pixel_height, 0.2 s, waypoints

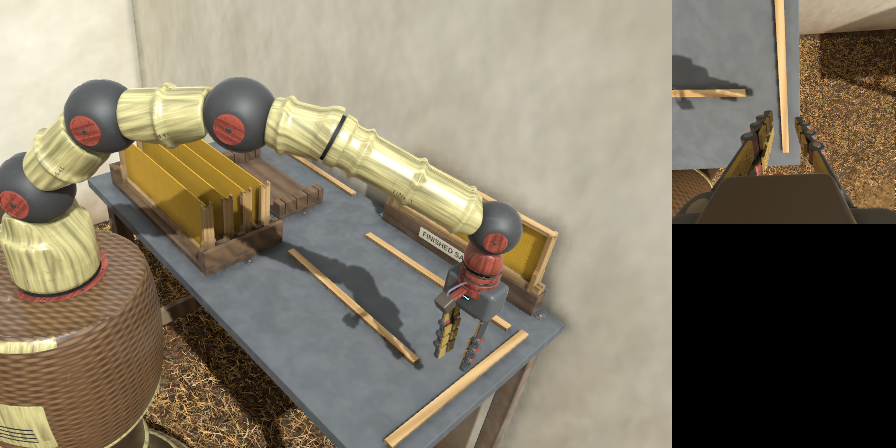R 279 747 685, 0 100 0, 66 0 -75, 35. Base. Camera 895, 5 58 82, 100 -8 0

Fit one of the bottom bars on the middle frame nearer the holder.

R466355118500499500500 B500500500
